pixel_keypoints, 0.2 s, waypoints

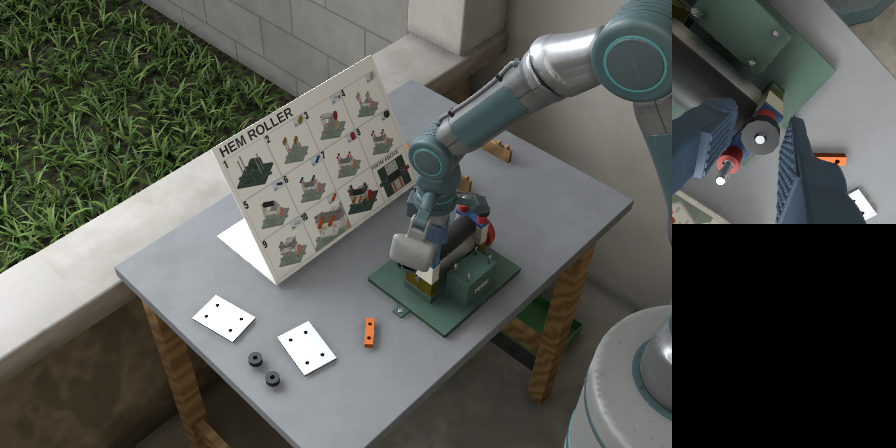R 168 56 1389, 4 69 72, -35 68 -64, 35. Base. Camera 1189, -3 -70 -72

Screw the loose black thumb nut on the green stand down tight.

R597474500597529500589562500 B500500500
